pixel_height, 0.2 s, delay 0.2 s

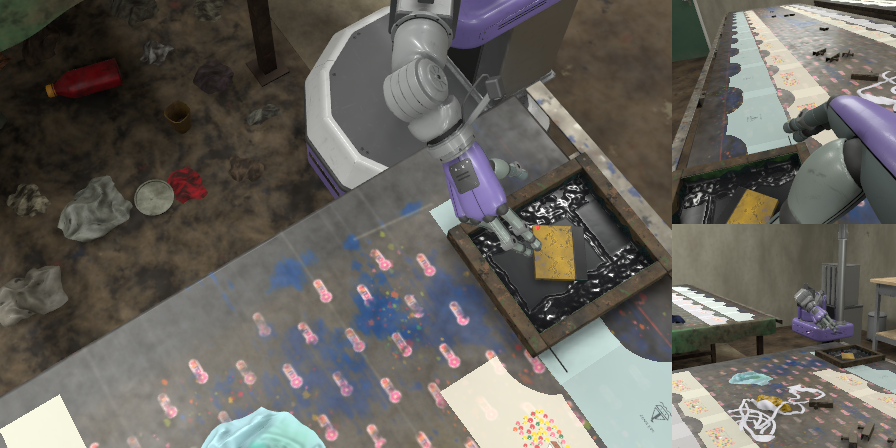R 243 1060 482, 70 71 -2, 3 -5 -100, 93, tips 15 -10 122, 24 103 119, 6 106 123, -8 31 78, -18 32 70. Camera 1217, -1 92 40, 100 1 0

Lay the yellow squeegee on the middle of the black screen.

done
